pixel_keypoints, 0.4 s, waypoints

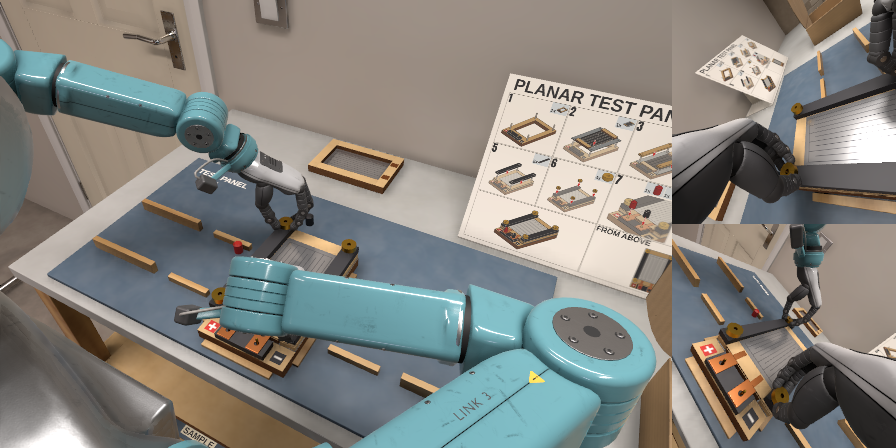R -68 142 658, -1 74 67, 20 -66 73, 15, tips 8 32 123, 24 59 124, 6 66 126. L -89 -5 822, 0 74 67, -99 10 -11, 15, tips 18 -32 124, 24 -62 125, 6 -63 125. Base. Camera 614, 0 -74 -67

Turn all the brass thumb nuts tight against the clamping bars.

R445551487452660483453623491t500497500i500504500m500503500 L442410500442493504454495497t493478492i499510497m500511496 B500500500
